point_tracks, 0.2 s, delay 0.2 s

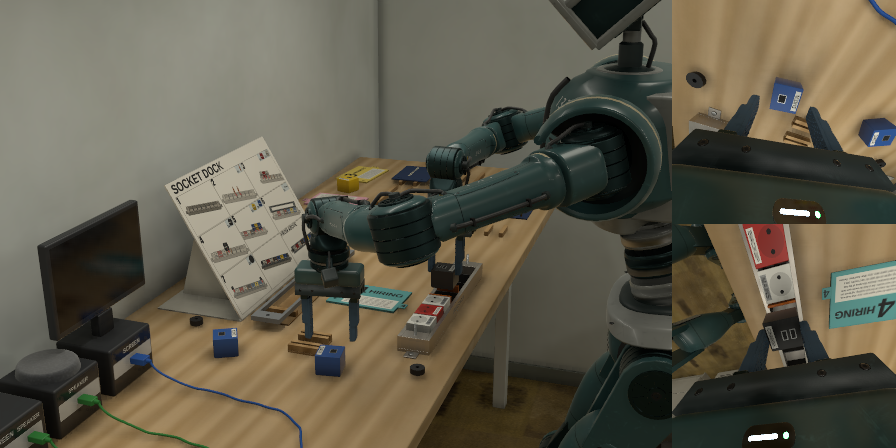R 213 83 1805, 3 95 32, -93 -9 36, 43. L -8 184 1582, 2 95 32, -98 -4 20, 66. Base. Camera 757, -2 -95 -32
0: (444.7, 207.0, 1.767)
1: (459.9, 267.4, 1.793)
2: (428.5, 263.8, 1.816)
10: (328.4, 264.9, 1.544)
11: (305.7, 328.8, 1.591)
12: (354.9, 332.2, 1.573)
base: (0.000, 0.000, 0.000)

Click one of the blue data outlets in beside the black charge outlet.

0: (444.8, 209.5, 1.768)
1: (457.3, 269.6, 1.797)
2: (430.9, 266.5, 1.816)
10: (328.3, 265.5, 1.544)
11: (305.5, 329.3, 1.591)
12: (354.8, 332.8, 1.573)
